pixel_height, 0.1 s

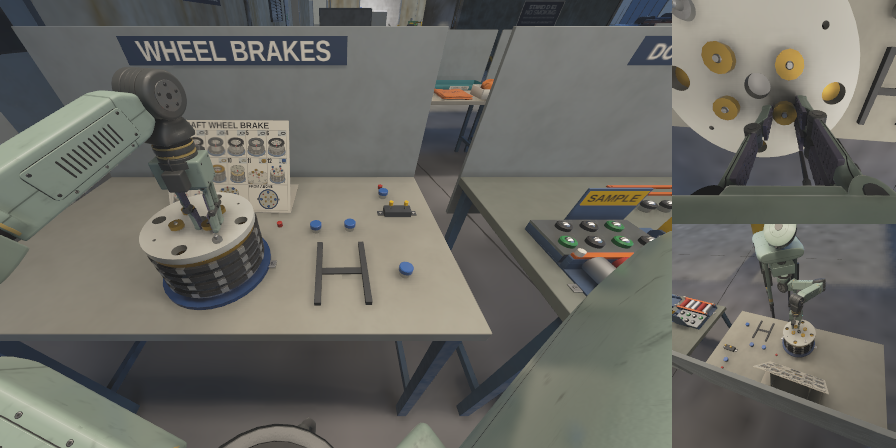R -280 329 403, 0 100 -1, 100 0 8, 28. Base. Head -34 40. Camera 509, 0 64 77, 100 0 0

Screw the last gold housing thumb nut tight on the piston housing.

R206219179500559499495 B500500500 E500500
